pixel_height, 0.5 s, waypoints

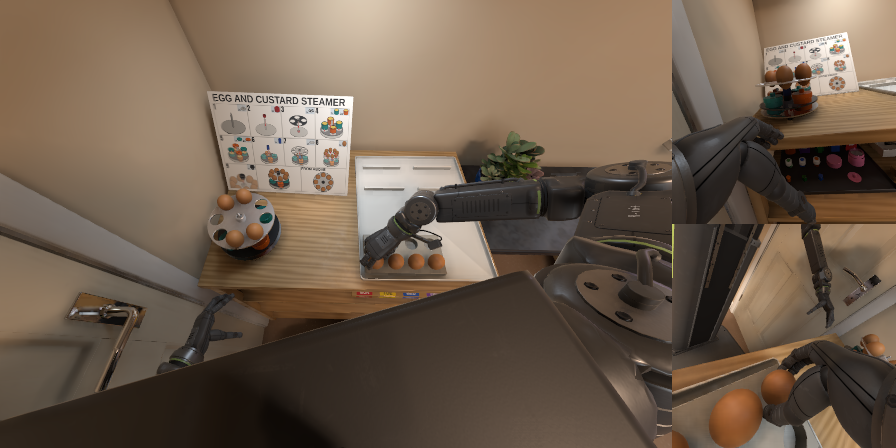R 113 588 223, 0 100 0, -87 0 -49, 41, tips 13 12 105, 20 65 105, 5 66 106, -8 34 56, -18 33 50. L -265 623 84, 48 78 41, 33 27 -90, 81, tips 13 10 103, 18 -89 104, 3 -90 105, -11 -90 102, -24 -88 86. Base. Head -15 60. Camera 631, 0 87 50, 100 0 0

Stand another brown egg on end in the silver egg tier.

R376259043500500500479t501517497i499494499m500493498r500500496l501500497 L233315008500500500500 B500500500
